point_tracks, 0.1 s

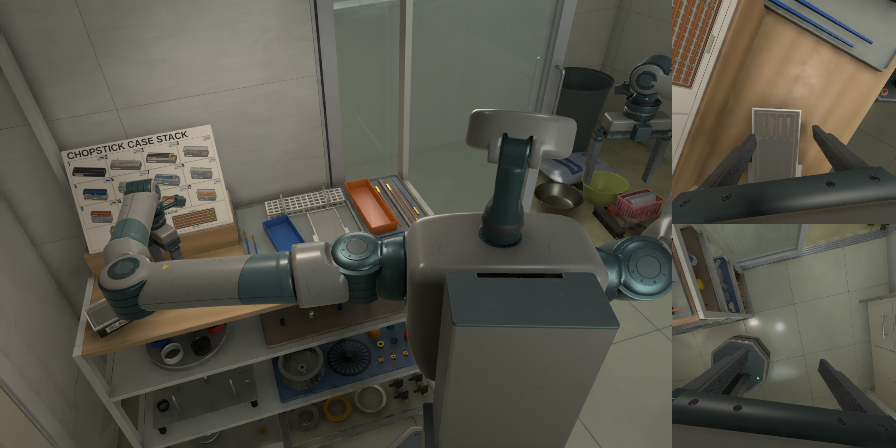R 694 -114 1163, 7 79 61, 99 0 -11, 128. L -458 130 1317, 7 79 61, 78 35 -53, 103. Base. Camera 951, -7 -79 -61
0: (631.1, 132.7, 1.090)
1: (584.3, 177.1, 1.171)
2: (647.8, 176.2, 1.155)
10: (158.3, 236.5, 1.243)
11: (184.5, 278.4, 1.284)
12: (158.5, 260.9, 1.349)
base: (0.000, 0.000, 0.000)

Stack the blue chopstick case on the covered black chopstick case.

0: (631.2, 132.8, 1.090)
1: (584.4, 177.1, 1.171)
2: (647.8, 176.3, 1.155)
10: (189.7, 227.1, 1.265)
11: (218.8, 264.8, 1.317)
12: (183.5, 255.5, 1.360)
